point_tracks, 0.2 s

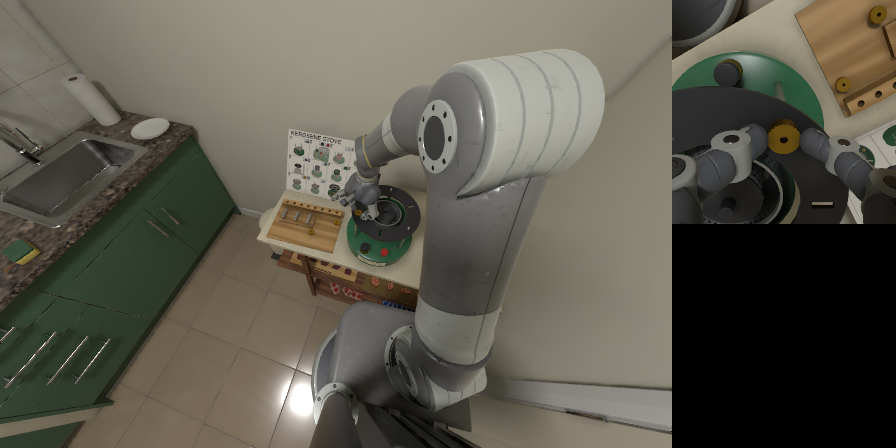R 83 -48 812, -4 50 86, -67 -66 35, 24, tips 0 -25 176, 30 103 173, 0 23 178, -30 99 175. Base. Camera 1708, 0 -54 -84
0: (362.7, 188.9, 0.708)
1: (362.3, 213.8, 0.804)
2: (353.7, 206.0, 0.819)
3: (0.000, -0.025, 0.176)
4: (0.030, 0.103, 0.173)
5: (0.000, 0.023, 0.178)
6: (-0.030, 0.099, 0.175)
base: (0.000, 0.000, 0.000)

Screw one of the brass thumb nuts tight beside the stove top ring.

0: (362.8, 190.6, 0.704)
1: (362.9, 215.9, 0.799)
2: (353.3, 207.1, 0.817)
3: (0.000, -0.027, 0.176)
4: (0.030, 0.103, 0.174)
5: (0.000, 0.025, 0.178)
6: (-0.030, 0.101, 0.174)
